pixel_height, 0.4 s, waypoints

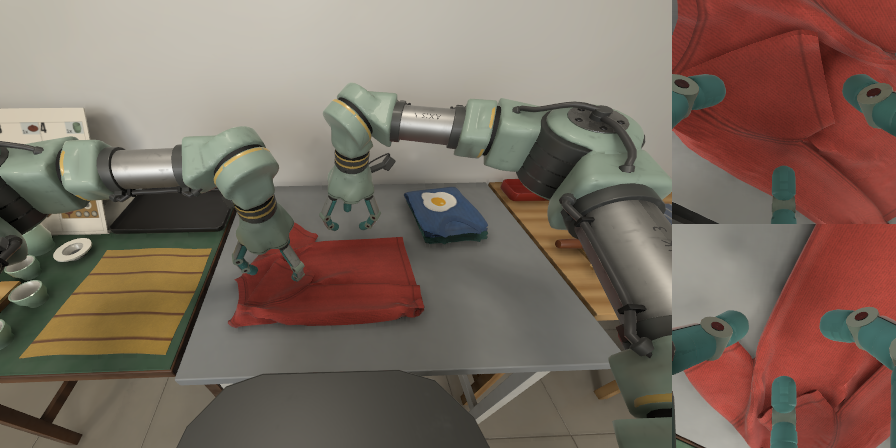R 27 389 452, 0 99 15, 3 15 -99, 52, tips 0 -34 147, 30 17 146, -29 17 147. L -114 410 350, 3 99 16, 17 -16 97, 82, tips 0 49 147, 42 -24 147, -42 -25 147. Base. Camera 486, 0 67 74, 100 0 0

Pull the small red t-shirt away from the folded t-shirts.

R308214077506500500501t500500500i500500500m501500500 L280265056506506499507t500503500i503498500m497498500 B500500500
